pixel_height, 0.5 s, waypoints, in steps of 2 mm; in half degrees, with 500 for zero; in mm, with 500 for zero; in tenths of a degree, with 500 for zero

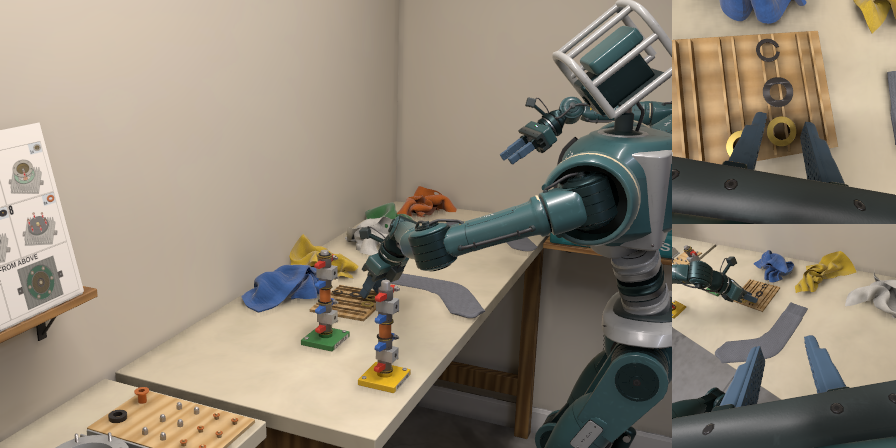R 464 458 2150, -80 57 -19, -22 1 97, 43. L 85 749 1918, -36 86 36, 70 -1 71, 38. Base. Camera 1605, 0 29 96, 100 0 0

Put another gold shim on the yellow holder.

R508156574500499501500 L370293423500500500500 B500500500
